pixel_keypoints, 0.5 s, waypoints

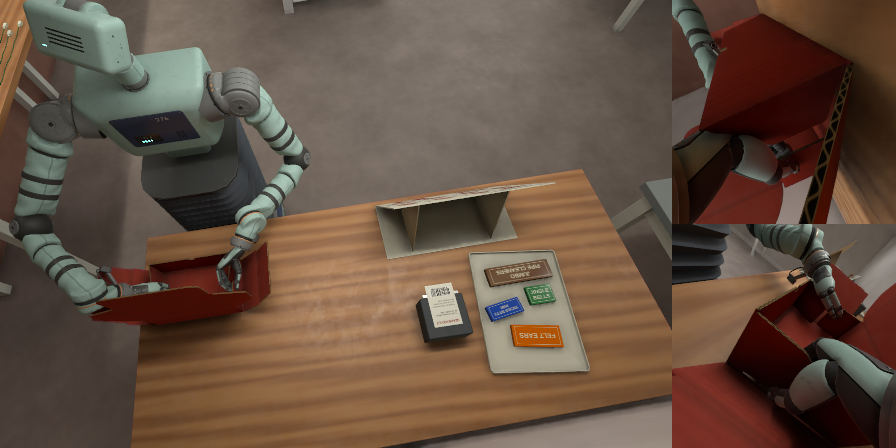R -530 204 1079, 1 27 96, 99 -15 3, 6, tips 14 29 103, 16 49 104, 2 47 102. L -298 185 1027, 27 96 -3, 94 -26 22, 0, tips 13 -33 104, 18 -42 105, 4 -44 106. Base. Camera 1053, -4 -43 -90

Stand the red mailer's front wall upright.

R299589474314597476330593477t498487502i501505501m503515504 L388536506402594503395597503t508471485i498520489m500510494 B500500500
